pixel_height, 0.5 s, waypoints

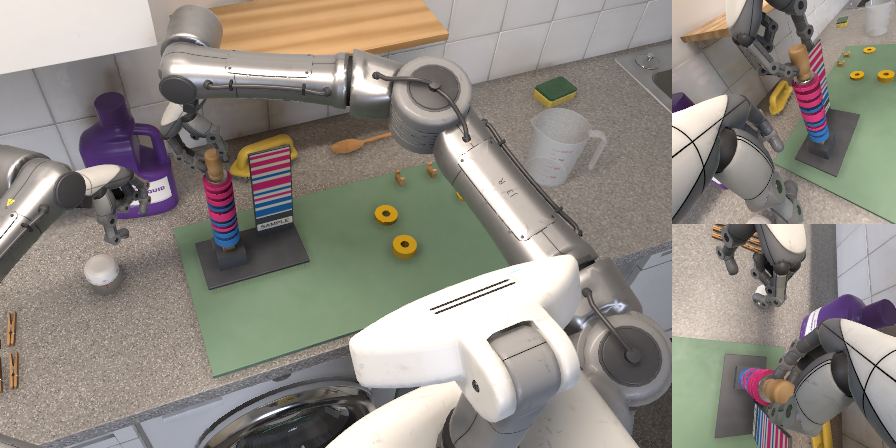R -189 755 761, 46 89 -2, -87 46 17, 26, tips 15 29 134, 25 71 135, 6 73 135, -11 46 60. L -311 809 662, 25 97 -9, -33 0 -94, 23, tips 15 -23 122, 17 -78 124, 7 -48 80, -11 -44 71. Camera 1054, 2 77 64, 100 -3 0

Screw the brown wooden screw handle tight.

R213158299501626499485t501520494i499491498m500489496r500500500 L134223245500500500499t500500500i500500500m500500500r500500500
